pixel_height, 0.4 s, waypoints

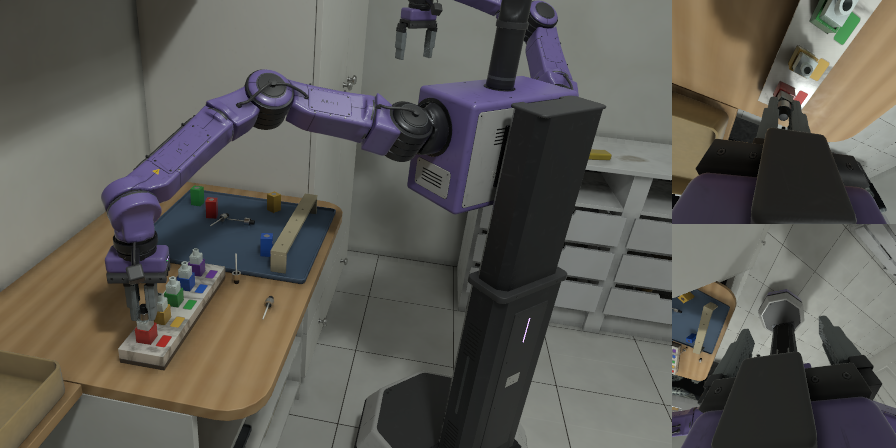R 242 285 1634, 0 100 0, 84 0 54, 94. L -301 610 802, 0 100 0, 99 0 11, 19. Base. Camera 704, 3 46 89, 100 -6 0

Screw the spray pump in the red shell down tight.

R413053418 L143310093500587500515 B500500500
